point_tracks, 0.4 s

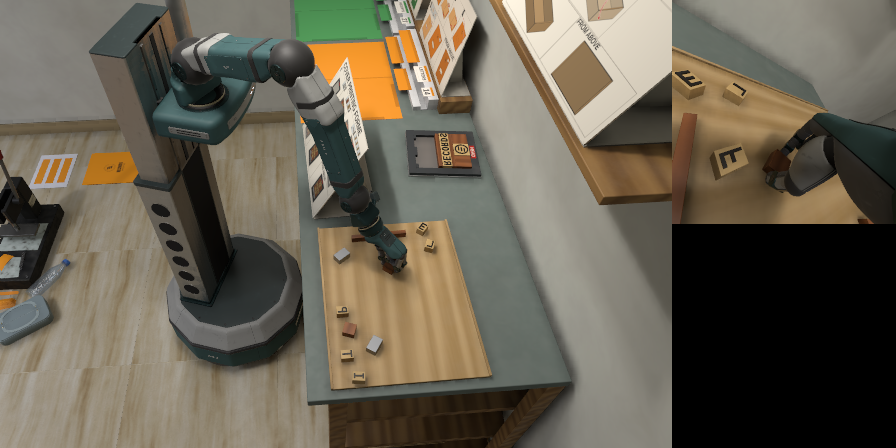R 147 110 1392, 1 63 78, 80 46 -38, 14, tips 16 27 124, 15 68 125, 6 44 66. Base. Camera 1172, 0 -63 -77
0: (392.9, 236.7, 1.299)
1: (384.1, 260.8, 1.398)
2: (394.6, 266.9, 1.385)
3: (0.016, 0.027, 0.124)
4: (0.015, 0.068, 0.125)
5: (0.006, 0.044, 0.066)
base: (0.000, 0.000, 0.000)

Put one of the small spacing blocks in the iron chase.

0: (386.1, 242.0, 1.292)
1: (386.5, 261.7, 1.397)
2: (391.5, 266.5, 1.387)
3: (0.015, 0.032, 0.123)
4: (0.015, 0.062, 0.124)
